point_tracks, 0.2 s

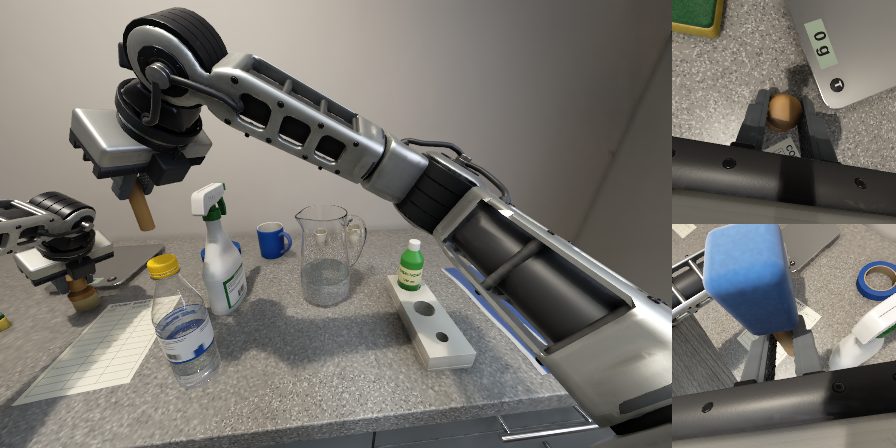R -280 -51 309, -71 44 55, 43 -35 83, 16. L -556 125 478, -51 67 54, 41 -36 84, 27. Base. Head -21 23. Camera 666, 0 -92 -39
0: (155.6, 127.9, 0.243)
1: (116.2, 189.2, 0.294)
2: (147.3, 183.5, 0.324)
10: (67.2, 247.1, 0.414)
11: (89.1, 275.3, 0.498)
12: (58.3, 288.1, 0.458)
base: (0.000, 0.000, 0.000)
head: (-0.366, 0.401)

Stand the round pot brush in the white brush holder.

0: (155.6, 127.7, 0.242)
1: (123.6, 187.8, 0.301)
2: (140.8, 184.6, 0.317)
10: (56.0, 233.7, 0.392)
11: (73.3, 268.5, 0.467)
12: (59.1, 273.8, 0.450)
